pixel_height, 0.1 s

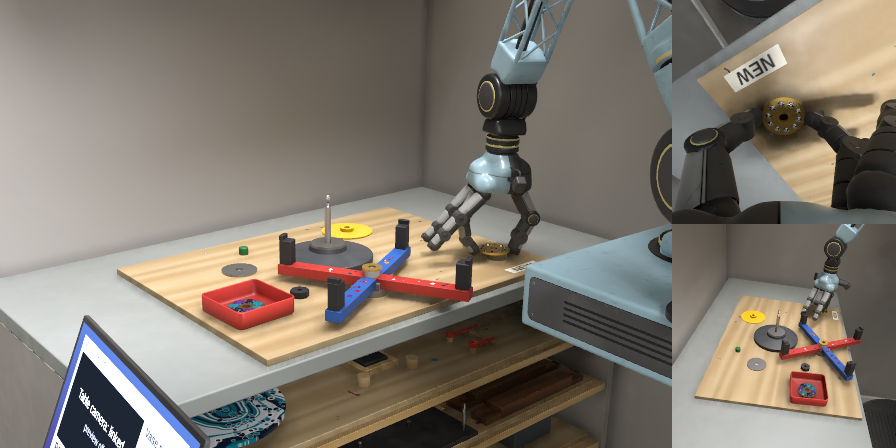R 297 519 1569, -3 100 -1, -99 -3 -15, 55, tips 0 -41 176, 30 123 158, 0 38 178, -30 119 162. Camera 559, 0 29 96, 100 0 0

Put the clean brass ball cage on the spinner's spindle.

R493242040500500500484t500510498i500492506m500485496r500493505
